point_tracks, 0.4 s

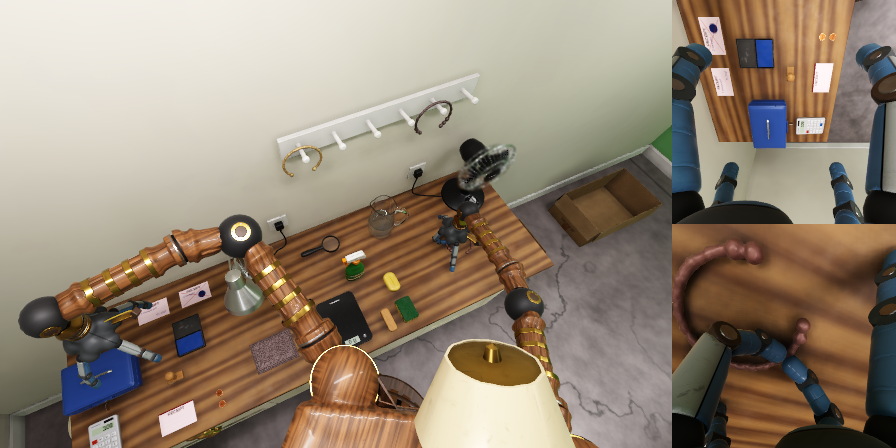R 507 88 1601, -3 49 87, -100 3 -6, 1, tips 0 -10 162, 131 0 169, 0 11 161, -135 0 166. L -584 324 948, 1 48 88, 93 31 -19, 195, tips 0 110 179, 110 0 179, 0 -110 179, -110 0 179. Camera 2357, -1 -48 -88
0: (453.2, 229.9, 1.497)
1: (446.8, 242.0, 1.602)
2: (442.4, 242.2, 1.601)
3: (0.000, -0.010, 0.162)
4: (0.131, 0.000, 0.169)
5: (0.000, 0.011, 0.161)
6: (-0.135, 0.000, 0.166)
10: (94.3, 332.5, 0.843)
11: (154.4, 356.6, 0.928)
12: (90.0, 327.0, 0.968)
13: (0.000, 0.110, 0.179)
14: (0.110, 0.000, 0.179)
15: (0.000, -0.110, 0.179)
16: (-0.110, 0.000, 0.179)

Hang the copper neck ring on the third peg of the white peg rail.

0: (463.6, 228.1, 1.471)
1: (449.2, 240.2, 1.574)
2: (445.4, 239.6, 1.569)
3: (0.000, -0.007, 0.160)
4: (0.135, 0.000, 0.166)
5: (0.000, 0.007, 0.159)
6: (-0.127, 0.000, 0.171)
10: (94.6, 332.4, 0.843)
11: (154.6, 356.5, 0.928)
12: (90.2, 326.9, 0.967)
